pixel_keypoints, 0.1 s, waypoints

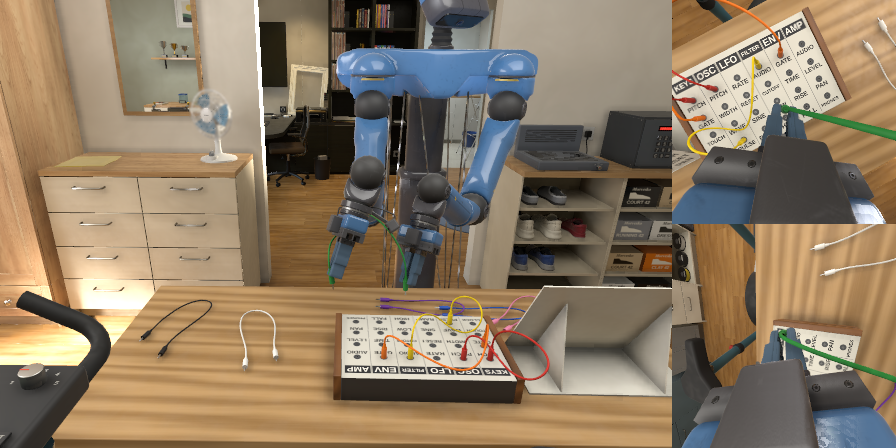R -1 102 933, -31 95 -4, -22 -4 97, 10. L 170 130 1027, -28 96 -7, -78 -19 59, 10. Base. Camera 1469, 1 -94 -35

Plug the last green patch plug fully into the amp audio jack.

R508517406480597440478590430 L585559510567628507574632514 B499500500
